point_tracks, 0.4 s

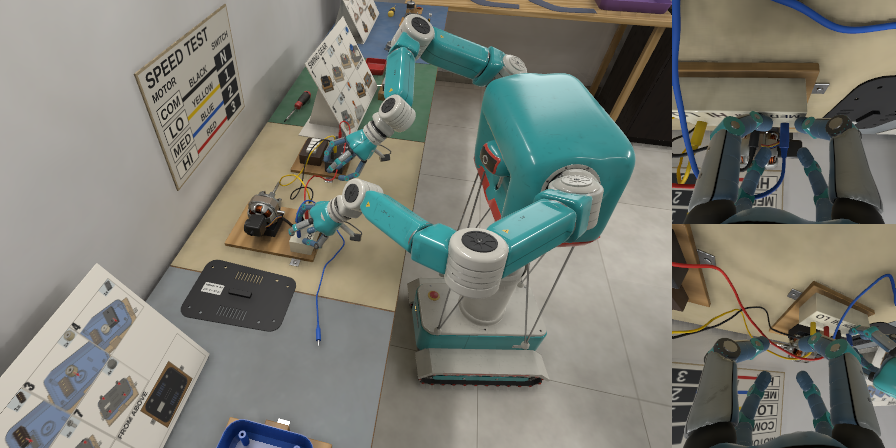R -2 -150 1103, -71 56 44, -35 27 -90, 46, tips 0 -30 123, 30 0 123, 0 29 123, -30 0 123. L -83 18 1036, -66 36 66, 31 93 -20, 41, tips 0 24 121, 25 0 122, 0 -30 123, -31 0 123. Base. Camera 823, -1 -70 -71
0: (367.6, 137.4, 1.050)
1: (338.4, 164.8, 1.132)
2: (329.7, 168.4, 1.073)
3: (0.000, -0.030, 0.123)
4: (0.030, 0.000, 0.123)
5: (0.000, 0.029, 0.123)
6: (-0.030, 0.000, 0.123)
10: (333.6, 212.0, 0.957)
11: (305.5, 241.7, 1.029)
12: (298.4, 218.9, 1.042)
13: (0.000, 0.024, 0.121)
14: (0.025, 0.000, 0.122)
15: (0.000, -0.030, 0.123)
16: (-0.031, 0.000, 0.123)
base: (0.000, 0.000, 0.000)

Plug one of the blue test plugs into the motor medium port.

0: (367.5, 137.6, 1.050)
1: (338.3, 165.0, 1.133)
2: (329.6, 168.5, 1.073)
5: (0.000, 0.030, 0.123)
10: (336.0, 210.6, 0.952)
11: (309.0, 244.1, 1.023)
12: (299.6, 214.7, 1.039)
13: (0.000, 0.039, 0.125)
14: (0.037, 0.000, 0.124)
15: (0.000, -0.034, 0.124)
